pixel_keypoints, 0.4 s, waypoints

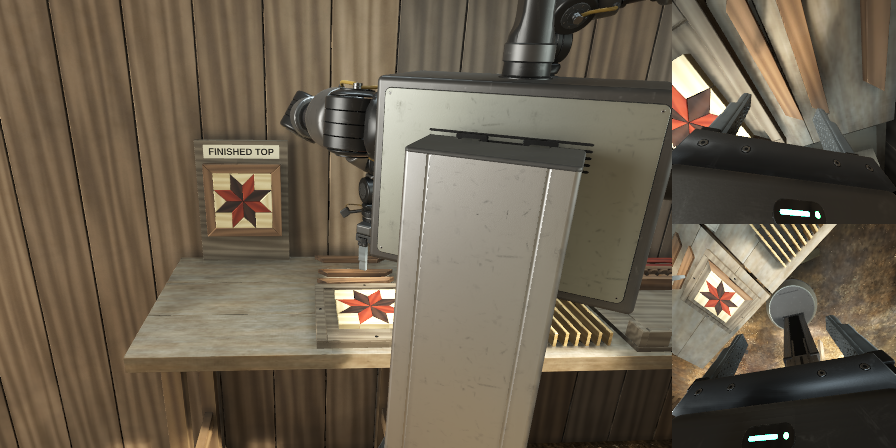R 364 -129 939, -2 94 35, 89 18 -43, 110. L 103 102 1389, -2 94 35, 56 -28 78, 87. Base. Camera 654, 2 -94 -35

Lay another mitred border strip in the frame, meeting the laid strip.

R697304500 L519482564520528566517549559 B500500500
